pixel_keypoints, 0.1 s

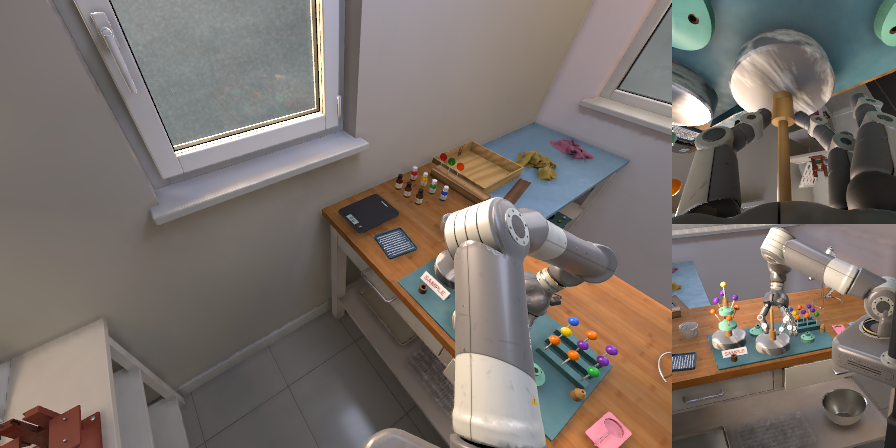R 440 258 849, -48 62 62, -9 66 -74, 28, tips 0 -28 176, 30 95 177, 0 23 178, -30 95 176. Base. Camera 871, 0 -71 -70

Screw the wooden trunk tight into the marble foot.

R691600493651617497657644490t500496500i500504498m500505500r500504498 B500500500
